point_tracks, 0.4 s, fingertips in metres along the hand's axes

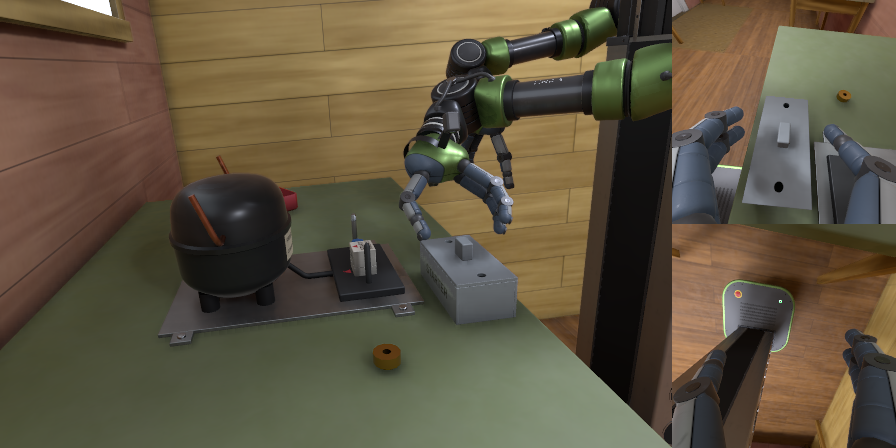R 313 -104 982, 8 94 32, -37 -28 89, 126, tips 0 -75 146, 12 74 147, -12 74 147. L 164 0 604, 17 80 -58, -98 14 -11, 88, tips 0 54 145, 12 -52 147, -12 -52 147. Base. Camera 1154, -8 -94 -32
0: (485.1, 115.6, 0.943)
1: (507.6, 180.3, 0.917)
2: (462.4, 167.6, 1.047)
3 thumb: (0.000, -0.075, 0.146)
4 index: (0.012, 0.074, 0.147)
5 middle: (-0.012, 0.074, 0.147)
10: (433.9, 156.8, 0.674)
11: (421.1, 228.6, 0.598)
12: (501.0, 217.3, 0.610)
13 thumb: (0.000, 0.054, 0.145)
14 index: (0.012, -0.052, 0.147)
15 middle: (-0.012, -0.052, 0.147)
base: (0.000, 0.000, 0.000)

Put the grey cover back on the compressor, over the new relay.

0: (485.1, 115.7, 0.943)
1: (507.5, 180.4, 0.917)
2: (462.3, 167.7, 1.047)
10: (434.4, 177.8, 0.683)
11: (421.3, 250.5, 0.607)
12: (500.3, 239.2, 0.618)
